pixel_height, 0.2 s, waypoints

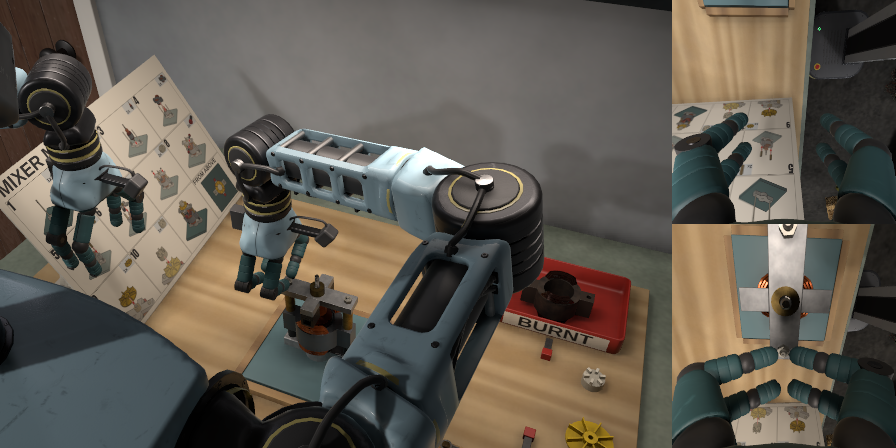R -92 638 644, 0 100 0, -35 0 -94, 9, tips 19 -12 108, 19 12 108, -19 11 108, -19 -11 108. L -314 565 654, 1 100 0, -39 1 -92, 74, tips 18 45 131, 19 -45 131, -19 -45 131, -19 45 131. Base. Camera 780, -1 64 77, 100 1 0

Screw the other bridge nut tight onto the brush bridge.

R274289141500428500499t500500500i500500501m500502501r500498501 L105240215500500500501t500500500i500500500m500500500 B500500500
